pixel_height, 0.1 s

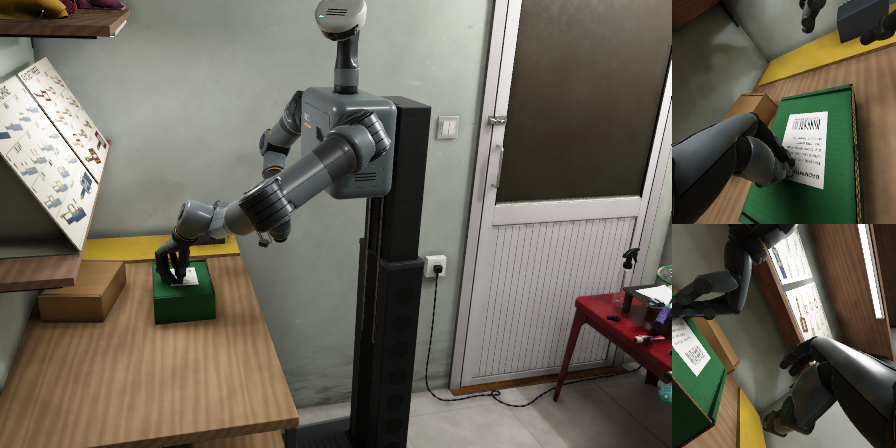R -361 641 1709, -78 58 24, -62 -71 -32, 67, tips 16 5 123, 27 88 124, 6 88 124, -13 40 67. L -399 717 1526, 7 100 -3, 84 -7 -53, 0, tips 14 -40 124, 24 -48 124, 6 -50 124, -13 -51 121. Base. Camera 807, 1 34 94, 100 -4 0

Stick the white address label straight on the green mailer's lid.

R203228166500500500501t500500500i500500500m500500500r500500500 L178275098500500500500t503496499i500496501m500500501r500499500 B500500500
